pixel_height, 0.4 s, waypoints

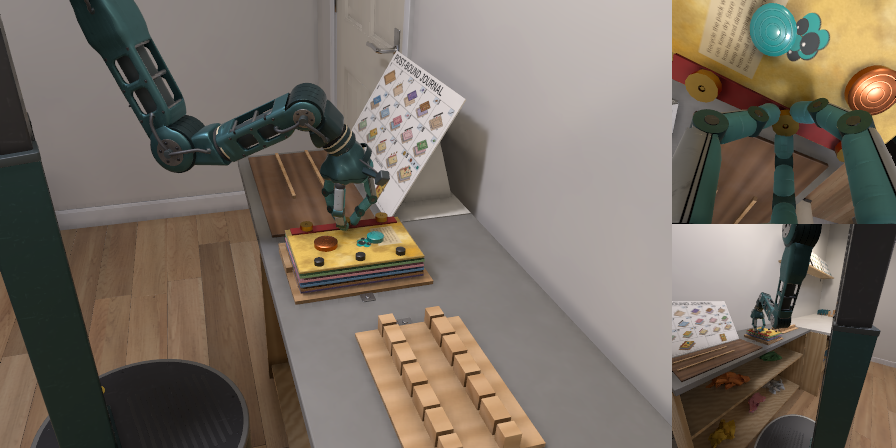R 19 558 1006, 1 100 1, -98 1 -22, 16, tips 0 -13 150, 13 8 151, -18 11 151. Base. Camera 630, 0 49 87, 100 0 0

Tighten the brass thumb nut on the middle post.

R346218072500501500502t500524485i466481471m534480475 B500500500
